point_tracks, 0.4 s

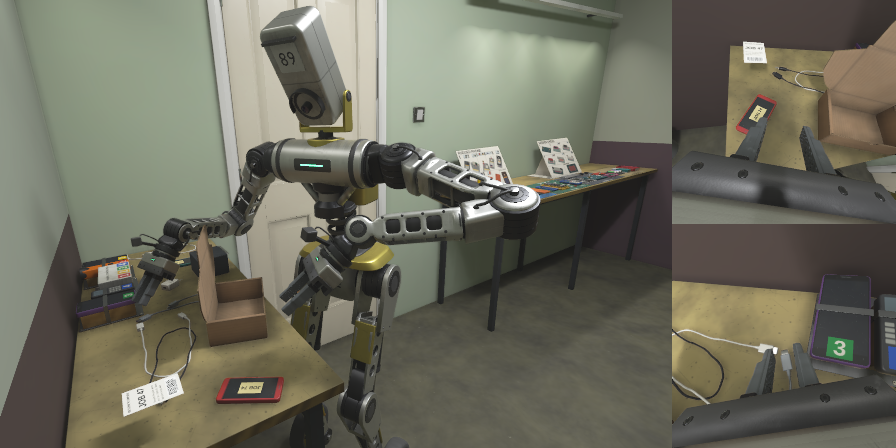R -525 202 983, -35 88 -31, -82 -14 55, 26. L -99 160 752, -73 69 4, -22 -28 93, 46. Base. Camera 523, -3 -96 -29
0: (161.9, 257.5, 1.019)
1: (144.3, 300.5, 0.970)
2: (135.2, 296.2, 0.995)
10: (329.1, 260.8, 0.747)
11: (285.3, 293.3, 0.783)
12: (288.4, 308.8, 0.721)
base: (0.000, 0.000, 0.000)

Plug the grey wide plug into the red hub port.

0: (166.9, 269.7, 1.032)
1: (150.0, 312.7, 0.983)
2: (140.6, 308.1, 1.007)
10: (329.0, 260.8, 0.747)
11: (285.3, 293.3, 0.783)
12: (288.4, 308.8, 0.721)
